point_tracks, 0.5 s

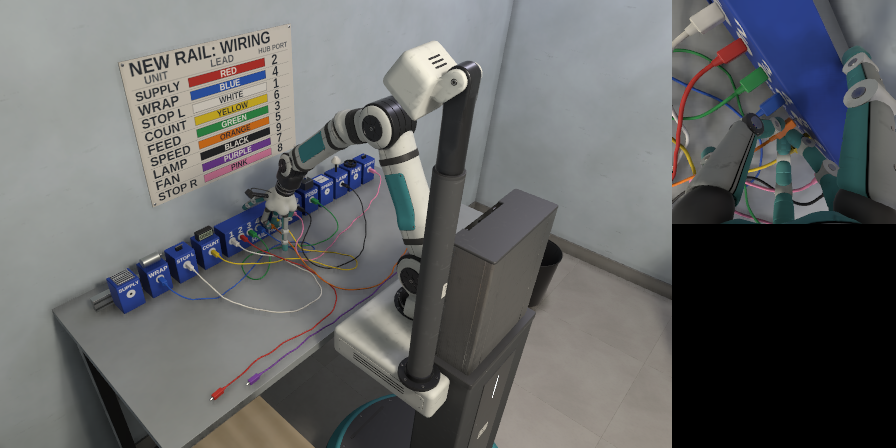R -202 -1 1588, -33 67 67, 65 -35 68, 7, tips 0 -12 146, 96 -31 142, 4 10 146, -8 10 146, -97 -32 142. Base. Camera 969, 1 -82 -57
0: (280.9, 196.1, 1.508)
1: (267.8, 224.3, 1.579)
2: (274.0, 221.3, 1.597)
3: (0.000, -0.012, 0.146)
4: (0.096, -0.031, 0.142)
5: (0.004, 0.010, 0.146)
6: (-0.008, 0.010, 0.146)
7: (-0.097, -0.032, 0.142)
base: (0.000, 0.000, 0.000)

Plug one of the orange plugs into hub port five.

0: (278.4, 194.1, 1.515)
1: (264.2, 222.6, 1.583)
2: (272.7, 218.5, 1.608)
3: (0.000, 0.018, 0.123)
4: (0.090, -0.029, 0.145)
5: (-0.010, -0.013, 0.127)
6: (0.008, -0.012, 0.128)
7: (-0.101, -0.033, 0.139)
